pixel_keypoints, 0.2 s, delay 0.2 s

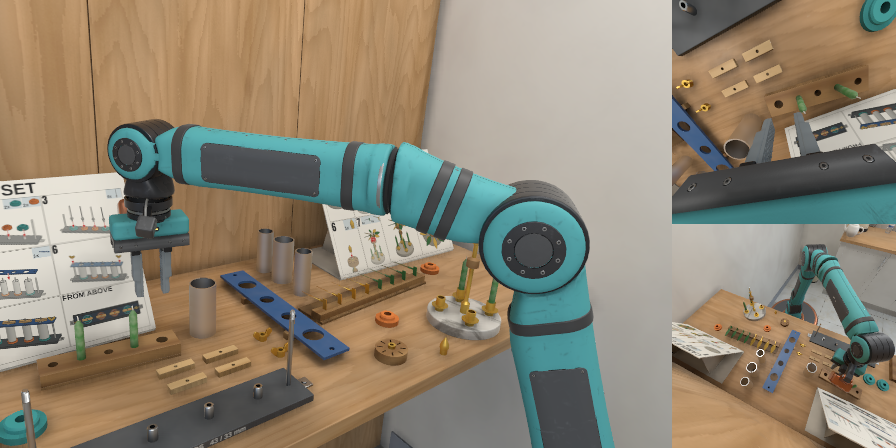R -298 101 834, -8 94 32, -87 10 -49, 29. Camera 517, 8 -94 -32

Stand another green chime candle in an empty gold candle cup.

R292495487311596488280604486
